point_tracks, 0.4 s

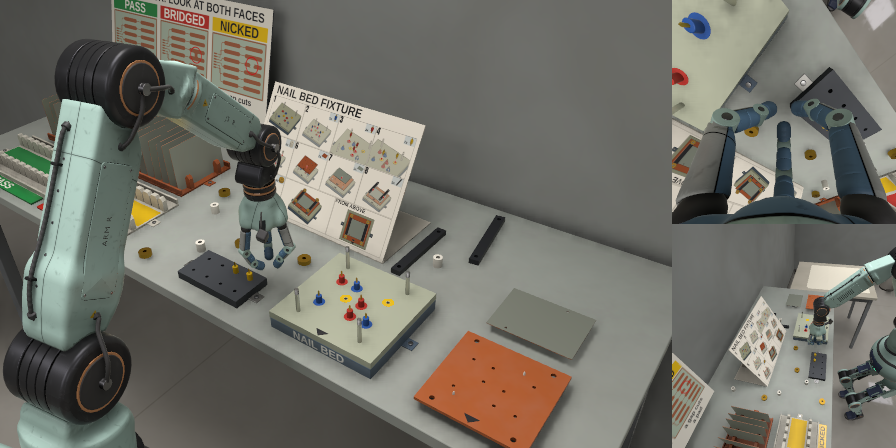R -131 69 1275, 5 83 55, -91 -19 37, 20, tips 0 -18 146, 16 9 147, -15 9 146. Base. Camera 853, -4 -83 -56
0: (261.1, 206.1, 1.209)
1: (276.7, 260.4, 1.268)
2: (258.9, 256.1, 1.282)
3: (0.000, -0.018, 0.146)
4: (0.016, 0.009, 0.147)
5: (-0.015, 0.009, 0.146)
base: (0.000, 0.000, 0.000)

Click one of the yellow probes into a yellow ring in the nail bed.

0: (239.8, 208.4, 1.239)
1: (255.5, 261.3, 1.298)
2: (238.3, 256.8, 1.313)
3: (0.000, -0.018, 0.147)
